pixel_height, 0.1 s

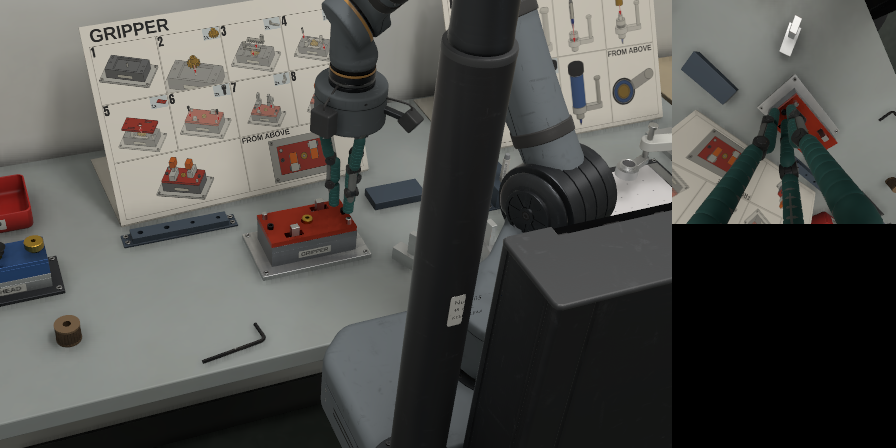R 54 871 1163, 0 100 -1, 39 -1 -92, 14. Base. Camera 951, 3 62 78, 100 -5 0

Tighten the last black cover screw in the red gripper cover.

R343198079500445500500
